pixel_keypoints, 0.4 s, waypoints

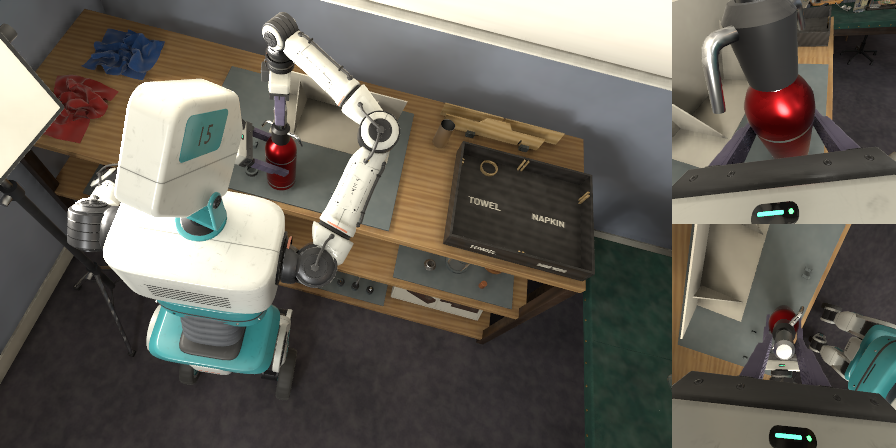R -146 -293 1190, -11 45 88, 0 89 -46, 43. L -162 -201 1373, 76 22 61, 9 89 -44, 93. Base. Camera 1271, 10 -45 -89

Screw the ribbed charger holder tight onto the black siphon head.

R443283500436324494453343507 L412381501447422502446380499 B500500500
